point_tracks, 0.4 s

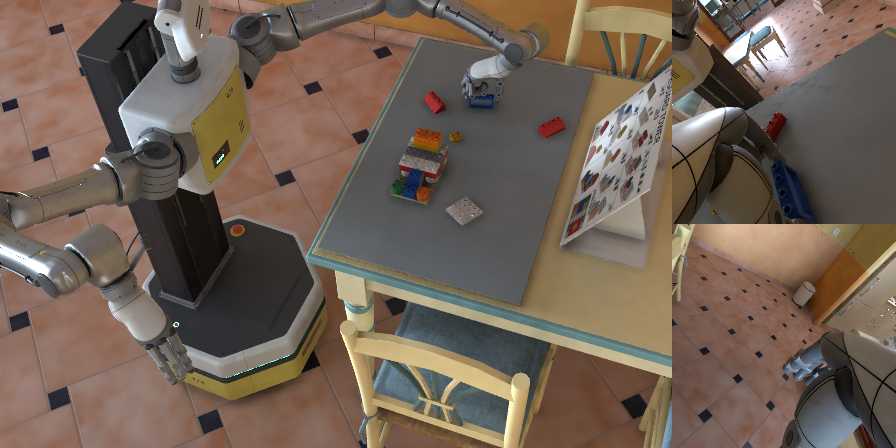R -310 226 1548, 7 62 78, 64 57 -51, 104, tips 9 -10 133, 25 112 135, 7 113 135, -11 113 131. L 385 -338 2246, 7 62 78, 99 8 -15, 38, tips 12 -13 134, 16 -86 135, 7 -47 78, -11 -43 69. Base. Camera 1608, -7 -62 -78
0: (149.5, 311.4, 1.455)
1: (147.5, 325.7, 1.580)
2: (184.0, 369.3, 1.517)
3: (0.009, -0.010, 0.133)
4: (0.025, 0.112, 0.135)
5: (0.007, 0.113, 0.135)
6: (-0.011, 0.113, 0.131)
10: (483.3, 60.1, 2.152)
11: (491.5, 95.8, 2.241)
12: (469.3, 94.7, 2.250)
13: (0.012, -0.013, 0.134)
14: (0.016, -0.086, 0.135)
15: (0.007, -0.047, 0.078)
16: (-0.011, -0.043, 0.069)
base: (0.000, 0.000, 0.000)

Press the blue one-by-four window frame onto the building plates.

0: (149.6, 311.4, 1.455)
1: (147.5, 325.7, 1.580)
2: (184.1, 369.3, 1.517)
10: (483.7, 56.4, 2.142)
11: (489.1, 92.2, 2.232)
12: (472.5, 91.3, 2.239)
13: (0.014, -0.046, 0.128)
14: (0.019, -0.056, 0.128)
15: (0.007, -0.047, 0.074)
16: (-0.011, -0.043, 0.064)
